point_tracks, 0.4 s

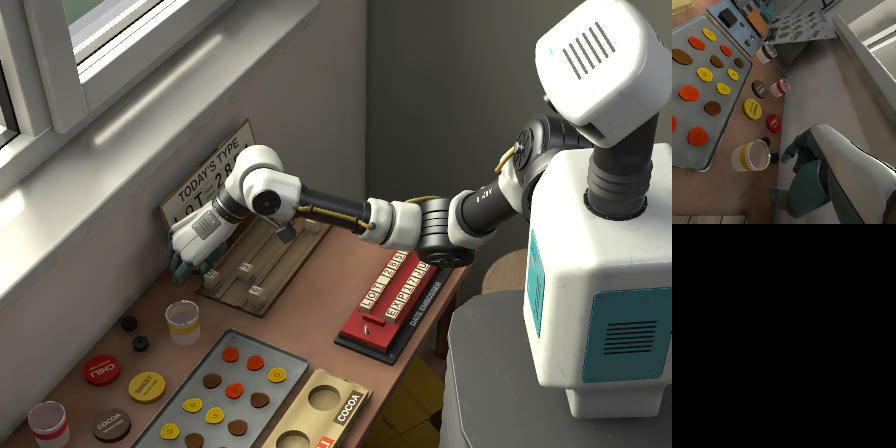R -238 84 1645, -27 57 78, -72 42 -55, 21, tips 15 22 124, 15 72 125, 6 43 74, -10 40 66, -21 39 60. Base. Camera 1275, -1 -74 -67
0: (203.8, 233.4, 1.551)
1: (201.9, 268.0, 1.656)
2: (182.1, 279.1, 1.634)
3: (0.015, 0.022, 0.124)
4: (0.015, 0.072, 0.125)
5: (0.006, 0.043, 0.074)
6: (-0.010, 0.040, 0.066)
7: (-0.021, 0.039, 0.060)
base: (0.000, 0.000, 0.000)

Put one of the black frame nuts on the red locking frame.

0: (176.4, 241.7, 1.558)
1: (175.6, 275.8, 1.662)
2: (155.7, 286.7, 1.640)
3: (0.015, 0.021, 0.124)
4: (0.014, 0.072, 0.126)
5: (0.006, 0.043, 0.075)
6: (-0.010, 0.040, 0.067)
